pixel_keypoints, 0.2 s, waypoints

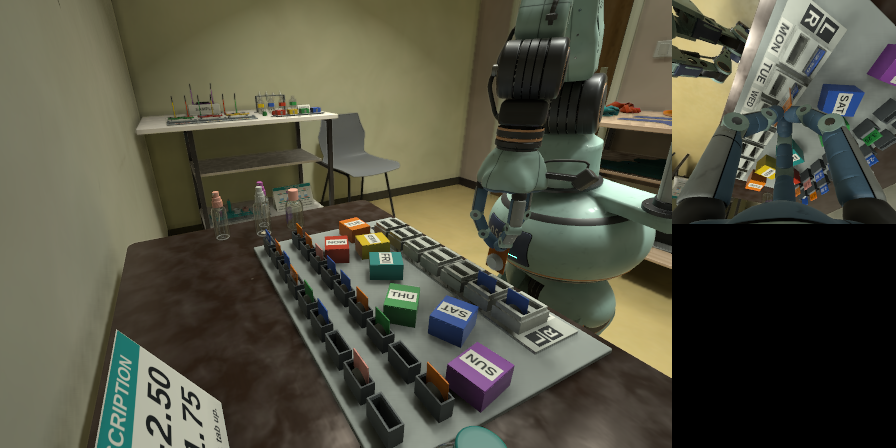R 263 27 549, 2 92 40, -91 18 -37, 0, tips 0 -9 146, 7 5 145, -5 4 146. Base. Camera 376, -3 -92 -40

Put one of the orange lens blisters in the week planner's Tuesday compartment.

R680417511671522512660527509t500510495i490493493m510493492 B500500500
